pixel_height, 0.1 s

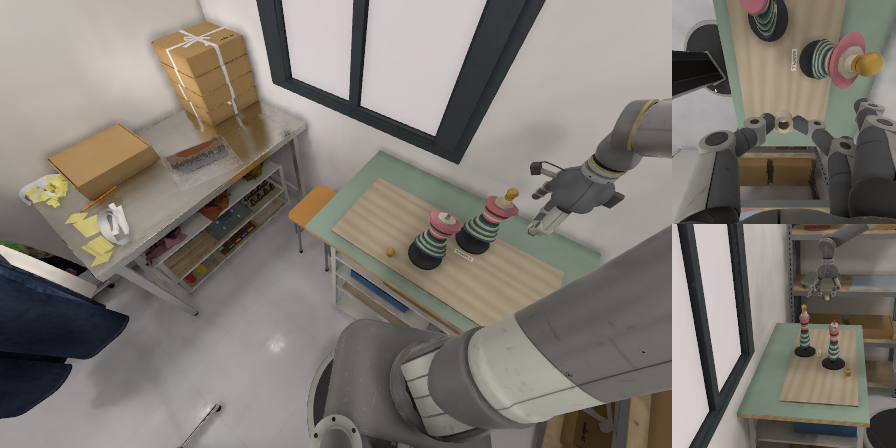R 514 537 364, 0 100 0, 64 0 77, 20, tips 0 -23 175, 30 99 175, 0 20 177, -30 95 176. Base. Camera 869, 0 83 56, 100 0 0

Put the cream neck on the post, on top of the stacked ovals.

R520206350500500501486t500506498i500500500m500491497r500500500 B500500500
